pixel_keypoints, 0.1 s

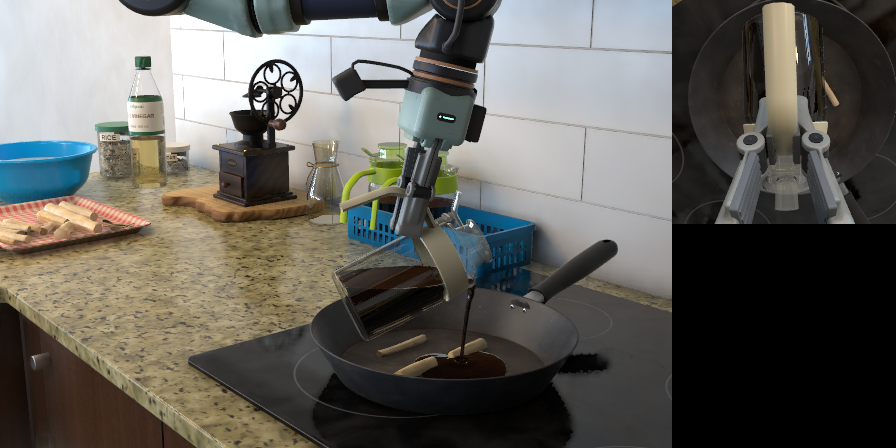R 73 -4 912, -22 96 19, -21 -24 95, 8. Base. Camera 390, -1 -97 -24

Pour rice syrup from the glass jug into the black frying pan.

R600315500573493504569486495
